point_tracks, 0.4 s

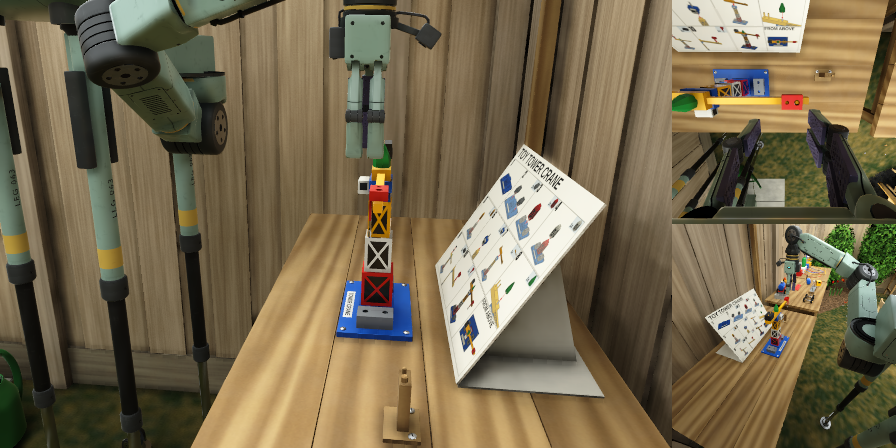R 39 -108 683, -1 95 31, -11 31 -94, 60. Base. Camera 1173, 1 -95 -31
0: (368.0, 40.0, 0.646)
1: (367.0, 134.1, 0.721)
2: (363.6, 144.0, 0.646)
base: (0.000, 0.000, 0.000)

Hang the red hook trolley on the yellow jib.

0: (335.0, 25.8, 0.672)
1: (337.4, 117.6, 0.751)
2: (330.4, 126.2, 0.669)
